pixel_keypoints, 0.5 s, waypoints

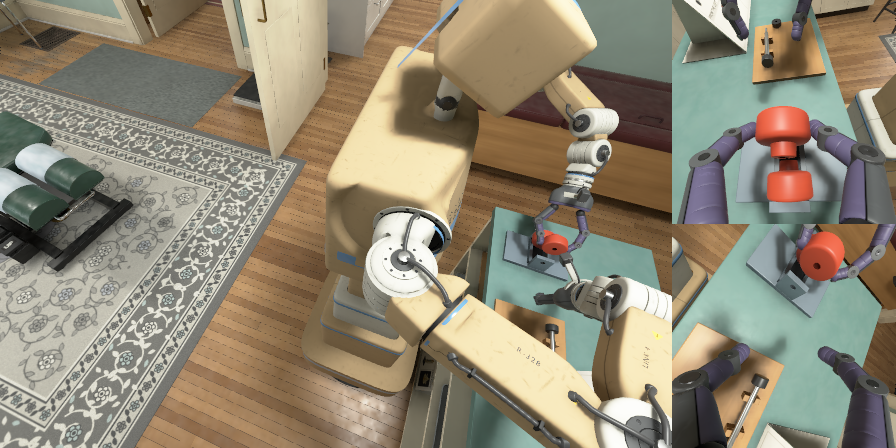R 518 155 722, 34 12 93, 91 -31 -29, 72, tips 0 -44 146, 0 44 147. L 566 49 816, -25 96 15, -92 -28 28, 49, tips 0 32 146, 0 -33 147. Base. Camera 1656, 2 -57 -82

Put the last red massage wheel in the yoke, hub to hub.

R748672410709707381737668435t500500500i500500500 L733461500705524497728533502t500471490i500542483 B500500500
